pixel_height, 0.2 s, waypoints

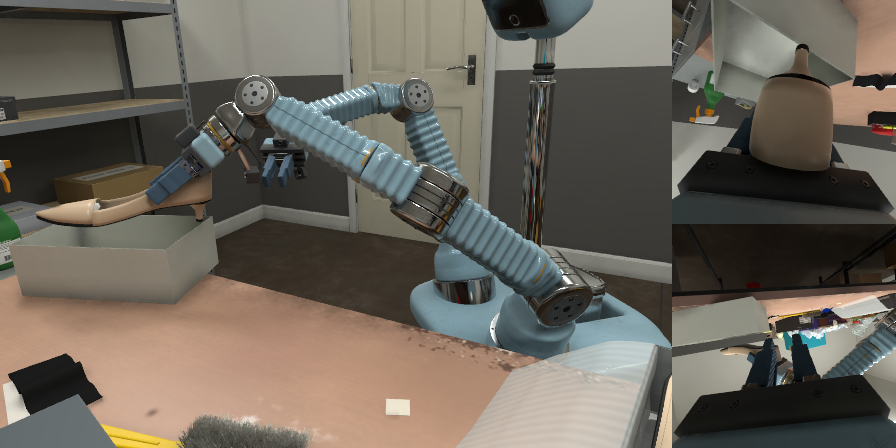R -142 243 1032, -17 39 -90, 98 0 -18, 24. L -305 199 808, -80 57 -20, 23 -1 -97, 57. Camera 370, -2 32 95, 100 5 0

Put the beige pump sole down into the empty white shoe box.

R273178128500500500500 L153187172500505502490
